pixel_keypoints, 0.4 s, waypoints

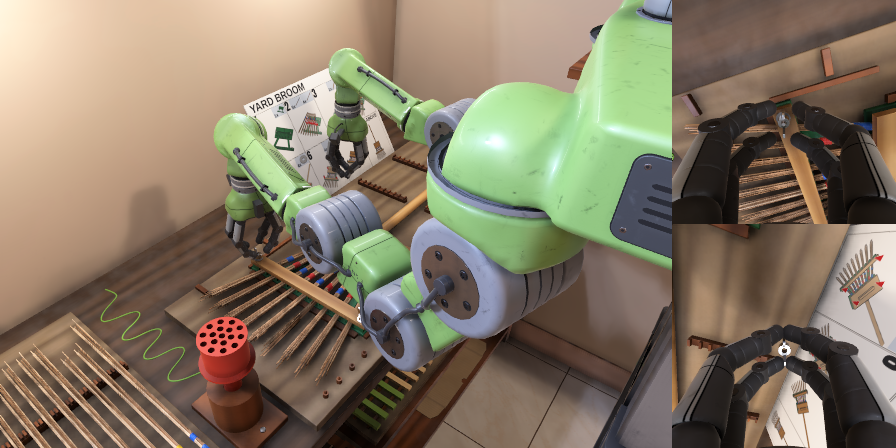R 28 -135 1260, 1 79 61, -94 -21 28, 0, tips 19 -7 146, 18 6 146, -18 8 147, -18 -7 146. L -165 44 1058, 1 79 61, 85 -33 41, 14, tips 18 15 147, 18 -15 147, -18 -15 147, -18 15 146. Base. Camera 748, -2 -80 -60

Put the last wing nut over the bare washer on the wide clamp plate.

R519367459523434464515437456t500503499i500496498m500495498r500505498 L409455492419518500413536483t500500500i500500500m500500500r500500500 B500500500
